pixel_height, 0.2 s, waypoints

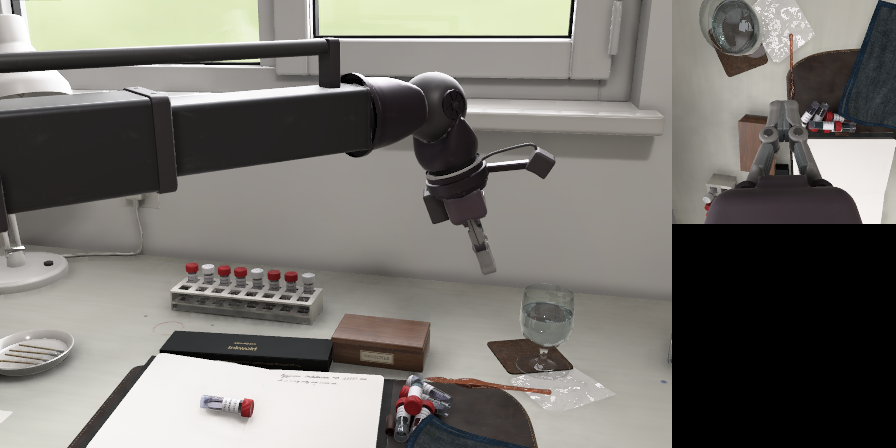R 172 288 750, 36 93 3, -14 9 -99, 0. Camera 459, 0 30 95, 100 1 0

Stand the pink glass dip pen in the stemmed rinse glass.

R509248182497494483501
